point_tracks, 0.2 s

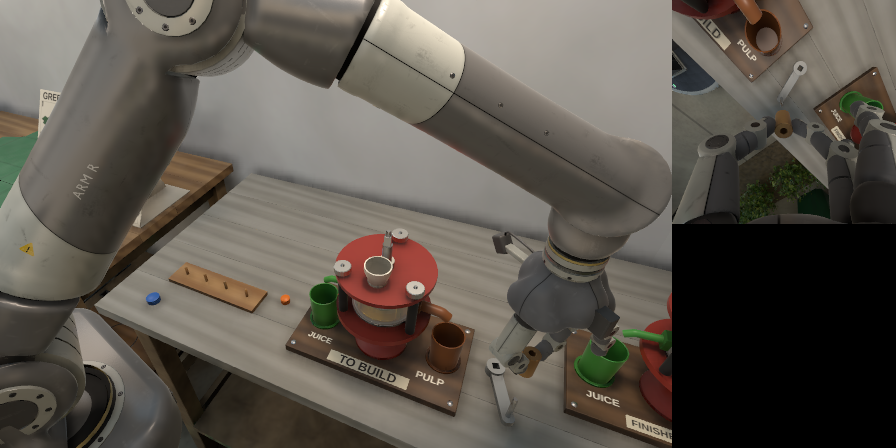R 270 179 551, 6 77 63, 91 -30 28, 17, tips 0 -22 175, 30 95 176, 0 18 177, -30 95 176. Base. Camera 658, -3 -79 -61
0: (555.6, 295.7, 0.475)
1: (520.2, 358.5, 0.545)
2: (541.2, 348.0, 0.556)
3: (0.000, -0.022, 0.175)
4: (0.030, 0.095, 0.176)
5: (0.000, 0.018, 0.177)
6: (-0.030, 0.095, 0.176)
base: (0.000, 0.000, 0.000)

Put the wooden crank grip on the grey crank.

0: (549.4, 318.4, 0.497)
1: (521.3, 373.7, 0.570)
2: (533.5, 367.3, 0.576)
3: (0.000, -0.010, 0.171)
5: (0.000, -0.001, 0.169)
